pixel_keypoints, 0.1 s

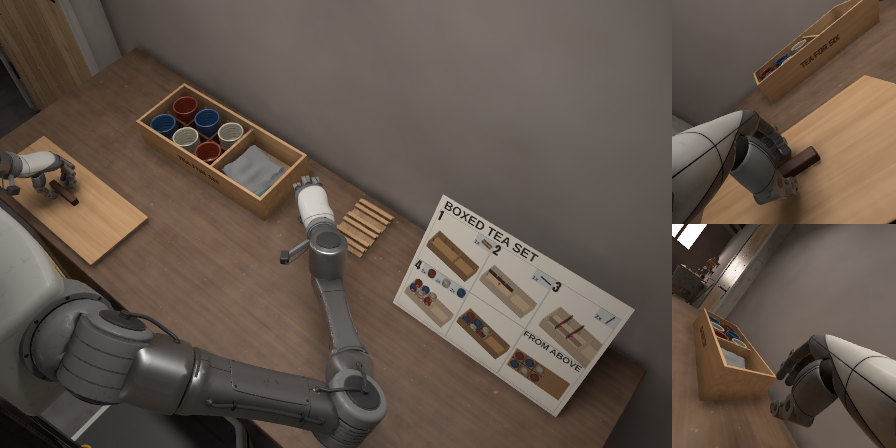R -72 -47 1428, -10 -2 99, -18 -98 -3, 30, tips 15 28 134, 25 74 135, 6 74 135, -11 74 132. L -708 -90 1598, 4 55 84, -64 66 -40, 32, tips 15 -26 134, 25 -74 135, 7 -75 135, -11 -75 132. Base. Camera 1300, -2 -56 -83

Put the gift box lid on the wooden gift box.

R471466500470482500466454500t500500500i500500500m500499500r500500500 L207404503220456504234440502t499497499i500501500m500501500r500499500
